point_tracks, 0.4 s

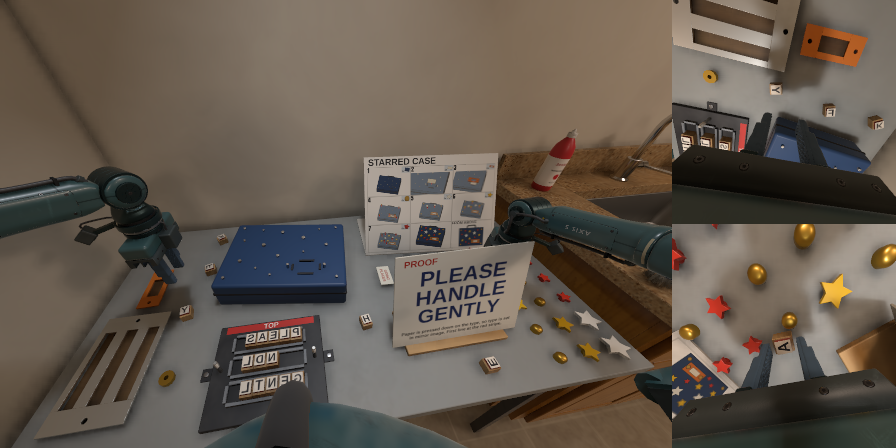R 431 135 657, 0 78 63, -23 61 -76, 35. L -358 103 521, 1 78 63, -15 -62 77, 35. Base. Camera 550, 0 -78 -62
0: (509.9, 239.7, 0.582)
1: (487.4, 264.2, 0.678)
2: (492.8, 279.3, 0.636)
10: (144.8, 227.9, 0.446)
11: (177.1, 260.4, 0.543)
12: (167.8, 279.5, 0.500)
base: (0.000, 0.000, 0.000)

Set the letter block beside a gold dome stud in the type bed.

0: (510.0, 239.8, 0.582)
1: (489.0, 268.5, 0.665)
2: (491.1, 274.6, 0.649)
